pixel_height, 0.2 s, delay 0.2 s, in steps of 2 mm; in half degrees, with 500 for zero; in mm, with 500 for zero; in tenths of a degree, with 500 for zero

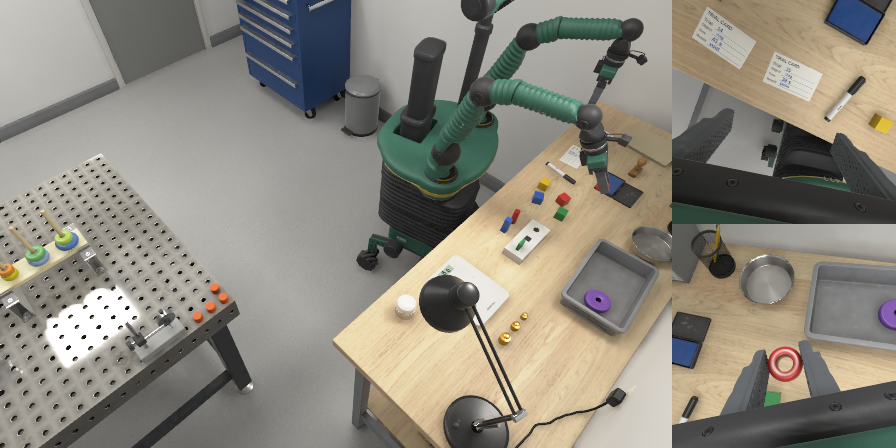R 830 1024 961, 49 85 -20, -37 0 -93, 35. L 947 1013 1391, 0 100 0, -54 0 -84, 110. Base. Camera 2178, -1 78 62, 100 1 0

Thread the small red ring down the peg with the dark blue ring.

R595161595501483501491 L593097582500500500500 B500500500
